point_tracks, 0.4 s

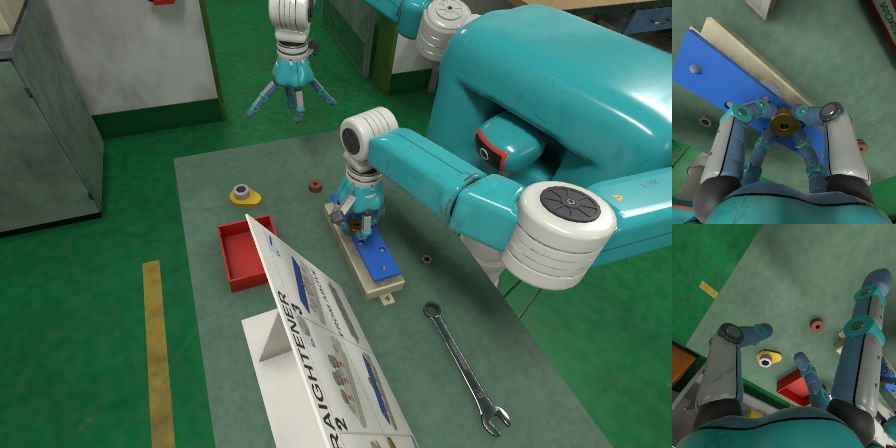R -92 -249 858, -6 66 75, 34 72 -60, 38, tips 0 -26 123, 92 0 112, 0 26 123, -96 0 109. L 40 3 751, -5 66 75, -96 18 -22, 24, tips 0 19 122, 19 0 122, 0 -19 122, -19 0 122. Base. Camera 640, 5 -66 -75
0: (291.7, 57.4, 0.768)
1: (289.7, 103.3, 0.876)
2: (296.9, 117.8, 0.840)
3: (0.000, -0.026, 0.123)
4: (0.092, 0.000, 0.112)
5: (0.000, 0.026, 0.123)
6: (-0.096, 0.000, 0.109)
10: (361.9, 178.7, 0.661)
11: (344.5, 226.8, 0.746)
12: (366.2, 222.6, 0.756)
13: (0.000, 0.019, 0.122)
14: (0.019, 0.000, 0.122)
15: (0.000, -0.019, 0.122)
16: (-0.019, 0.000, 0.122)
base: (0.000, 0.000, 0.000)

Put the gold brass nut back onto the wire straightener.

0: (291.8, 57.4, 0.767)
1: (289.8, 103.3, 0.875)
2: (297.0, 117.7, 0.840)
4: (0.096, 0.000, 0.108)
6: (-0.095, 0.000, 0.109)
10: (361.7, 178.6, 0.662)
11: (349.1, 221.3, 0.757)
12: (361.9, 228.3, 0.746)
13: (0.000, 0.000, 0.111)
14: (-0.009, 0.001, 0.104)
15: (0.000, 0.010, 0.103)
16: (0.010, 0.001, 0.103)
